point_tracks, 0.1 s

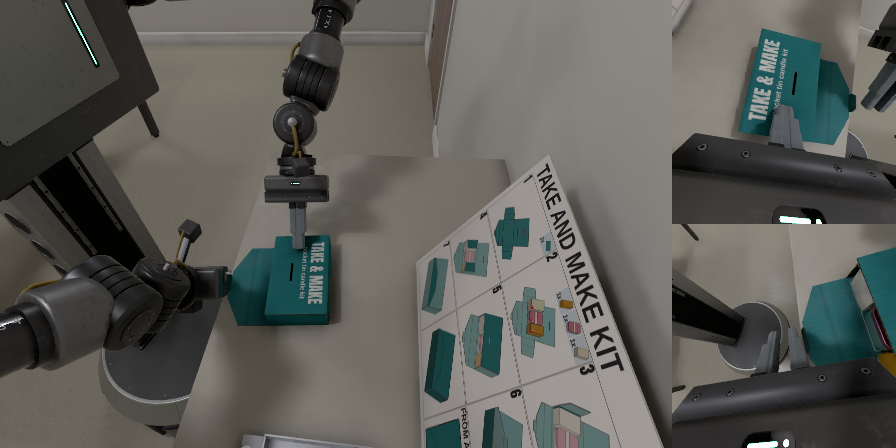R -226 93 720, 5 1 100, 100 -2 -5, 14. L -68 32 733, 1 99 11, -100 1 7, 0. Camera 1397, -5 -67 -74
0: (180.7, 283.9, 0.601)
1: (200.3, 274.6, 0.721)
2: (218.8, 274.4, 0.720)
10: (296.2, 174.7, 0.719)
11: (292.4, 240.7, 0.734)
12: (303.3, 240.6, 0.732)

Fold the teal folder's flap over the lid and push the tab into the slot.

0: (182.2, 286.1, 0.602)
1: (205.3, 276.3, 0.722)
2: (216.2, 276.2, 0.721)
10: (296.3, 177.7, 0.723)
11: (292.1, 243.1, 0.739)
12: (302.9, 243.2, 0.737)
